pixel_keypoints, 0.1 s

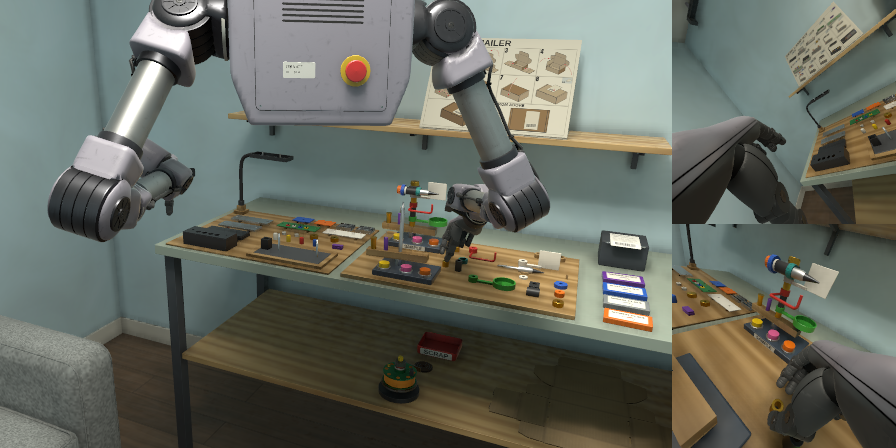R 302 81 1575, -31 90 30, 6 -30 95, 30, tips 15 24 125, 23 70 125, 5 70 125, -11 40 66, -27 38 59. L -385 -75 1355, -8 67 74, 9 74 -67, 96, tips 15 12 123, 26 -105 124, 5 -106 125, -16 -106 122, -40 -102 103. Base. Camera 1377, 2 -95 -30

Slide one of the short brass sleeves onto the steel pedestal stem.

R625488502610552503608543502t500500500i500500500m500500500r500501499l500500500 L329393500t500500500m500500500l500500500 B500500500
